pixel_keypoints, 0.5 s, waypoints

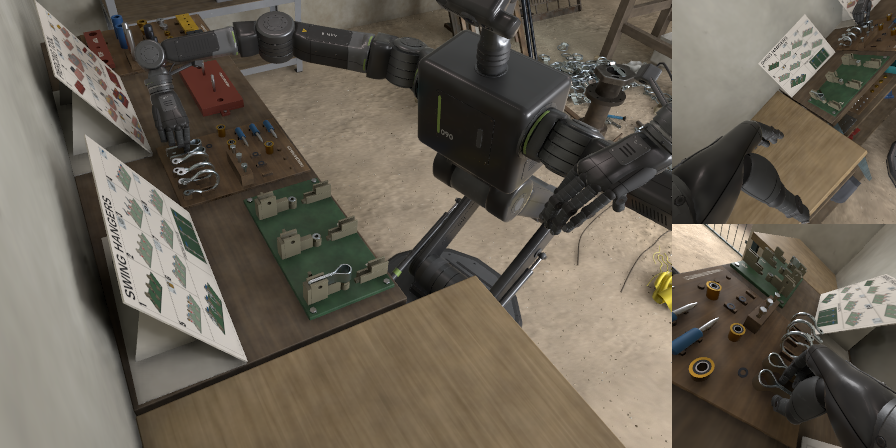R -384 -199 1367, -2 70 71, 45 64 -62, 8, tips 15 30 124, 16 63 126, 6 43 74, -10 40 66, -21 39 59. L 369 -20 806, -2 71 71, 98 -14 16, 96, tips 15 12 123, 21 -106 124, 4 -106 125, -13 -107 122, -28 -104 102. Base. Camera 861, 2 -71 -71

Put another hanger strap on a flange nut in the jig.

R339320500347378498350385502t500508500i501490500m500500500l500500500 L775382500779471500710487500 B500500500
